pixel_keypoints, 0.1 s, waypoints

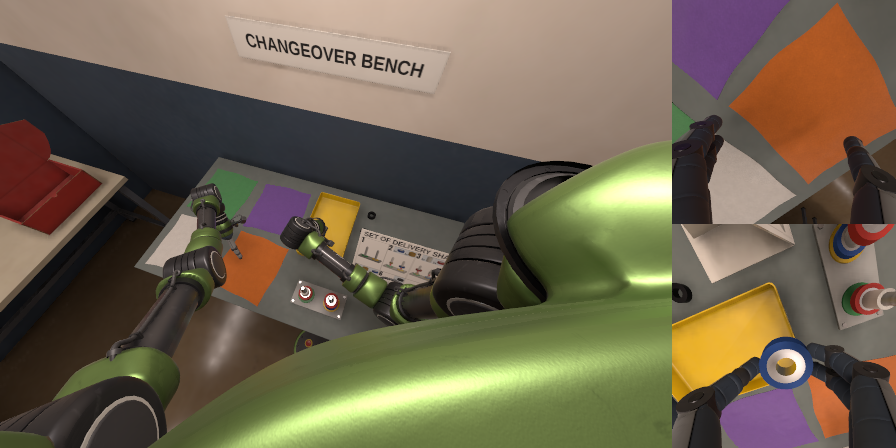R -74 77 878, 1 46 89, -56 73 -38, 47, tips 0 -31 145, 12 32 146, -12 34 147. L -416 67 934, 0 47 88, 37 82 -43, 126, tips 0 75 145, 12 -74 147, -12 -74 147. Base. Head -22 62. Camera 981, 0 -47 -88

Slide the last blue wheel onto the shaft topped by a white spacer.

R467547438474554445469574445t500513497i500489498m500489498 L387503500403545500397501500 B500499500 E499500
